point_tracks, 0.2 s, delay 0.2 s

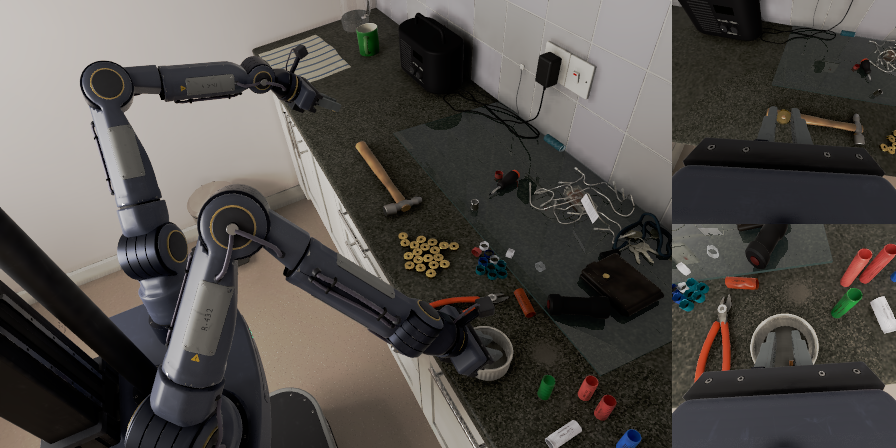R 281 227 840, 73 30 61, 31 66 -69, 22. L -7 -309 1183, 77 14 62, 43 60 -67, 19. Camera 844, -17 -68 -72
0: (451.2, 336.9, 0.766)
1: (482.7, 337.4, 0.854)
2: (495.0, 356.6, 0.825)
10: (293.7, 88.5, 1.108)
11: (335.6, 106.6, 1.169)
12: (329.0, 100.1, 1.196)

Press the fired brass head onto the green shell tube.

0: (446.3, 329.0, 0.744)
1: (479.5, 329.8, 0.832)
2: (492.1, 349.3, 0.803)
10: (295.9, 91.8, 1.099)
11: (337.7, 108.9, 1.160)
12: (334.5, 106.2, 1.175)
